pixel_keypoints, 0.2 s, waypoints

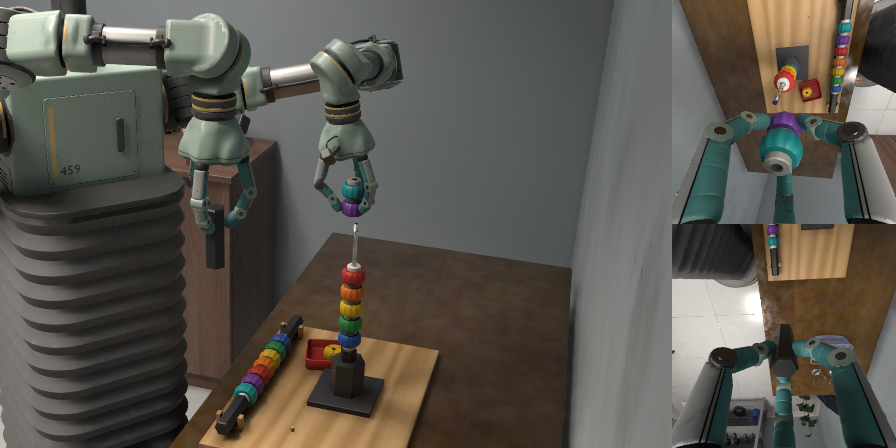R -170 -7 1217, -5 93 38, 67 31 -68, 21, tips 0 -19 146, 17 9 146, -16 9 147. L 29 -40 1512, 11 91 40, -98 17 -11, 38, tips 0 26 147, 23 -14 147, -25 -13 147. Base. Camera 925, 5 -92 -38

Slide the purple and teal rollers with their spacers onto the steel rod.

R378368500373486496384494504t500511495i490493495m509493495 L513365482508467483532461482t500496499i495502499m504503498 B500500500
